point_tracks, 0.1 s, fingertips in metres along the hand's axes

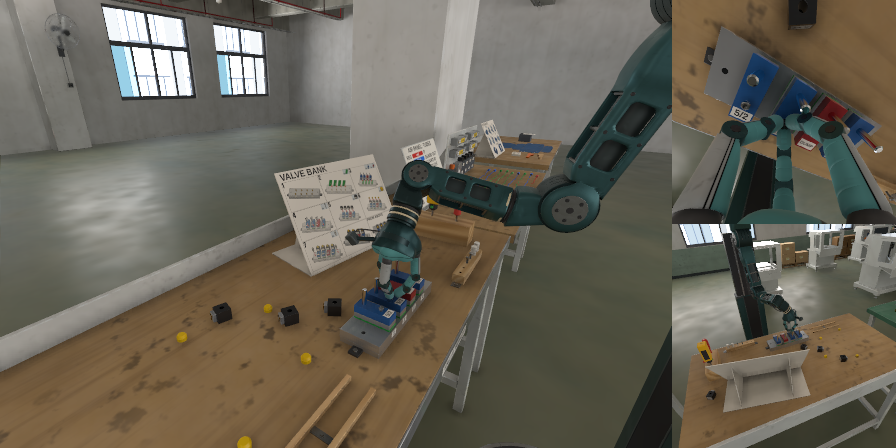R 121 143 733, -2 92 40, 57 -32 76, 6, tips 0 -10 152, 10 6 152, -10 6 152. Base. Camera 493, 1 -93 -38
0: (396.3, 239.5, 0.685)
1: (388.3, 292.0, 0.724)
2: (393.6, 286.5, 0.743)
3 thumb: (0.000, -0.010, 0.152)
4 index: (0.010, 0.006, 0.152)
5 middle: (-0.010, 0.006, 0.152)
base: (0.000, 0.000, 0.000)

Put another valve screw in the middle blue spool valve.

0: (396.2, 241.6, 0.687)
1: (388.8, 293.2, 0.727)
2: (392.9, 288.9, 0.743)
3 thumb: (0.000, -0.003, 0.148)
4 index: (-0.001, 0.000, 0.146)
5 middle: (0.000, 0.000, 0.146)
